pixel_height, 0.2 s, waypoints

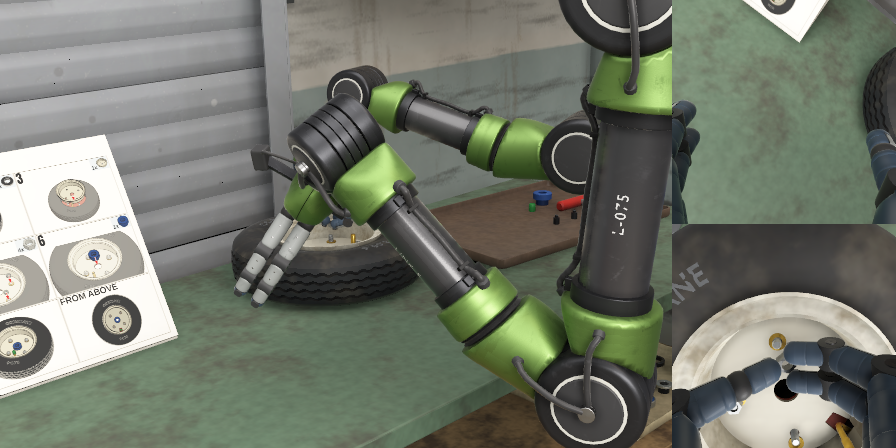R -26 431 1429, 9 97 20, 98 -6 -17, 2, tips 0 -11 129, 12 9 131, -12 8 131. L -84 353 1049, -46 81 37, 37 -20 91, 126, tips 0 75 146, 12 -74 146, -12 -74 146. Base. Camera 505, -1 29 96, 100 4 0

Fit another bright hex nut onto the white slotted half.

R330227069500500500498t500501500i500499500m500500500 L278256152500500501500t500499500i500500500m500500500 B500500500
